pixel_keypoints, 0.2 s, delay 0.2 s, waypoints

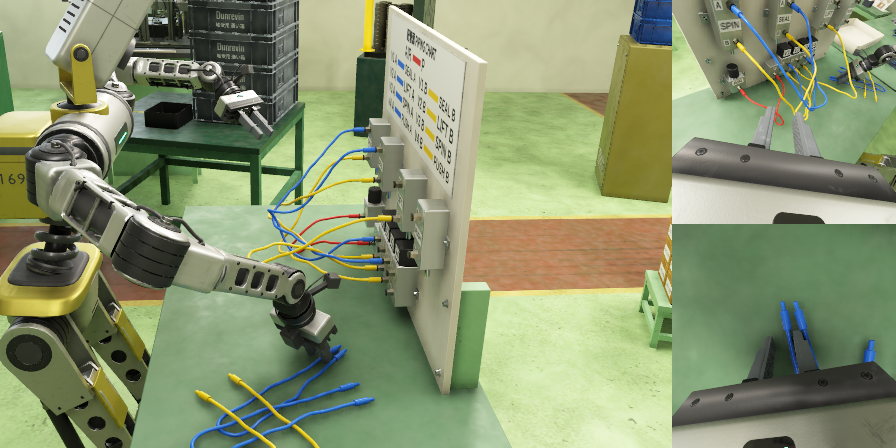R -33 240 1321, 27 67 69, 78 27 -57, 26. L -178 -223 1714, 64 71 -29, -64 29 -71, 25. Base. Camera 758, 3 -92 -39

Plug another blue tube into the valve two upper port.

R462634499478686494486693505 L397314500 B500500500
